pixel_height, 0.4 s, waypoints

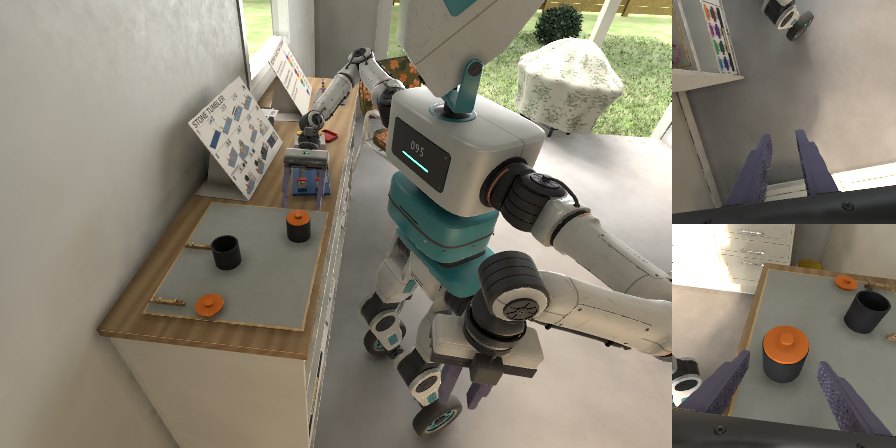R -87 663 879, -9 65 -76, -99 2 13, 90. L 202 572 274, 0 100 0, 99 0 -17, 32. Base. Camera 750, 1 64 77, 100 -2 0

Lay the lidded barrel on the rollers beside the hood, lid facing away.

R300206080490497503500 L457395178 B500500500
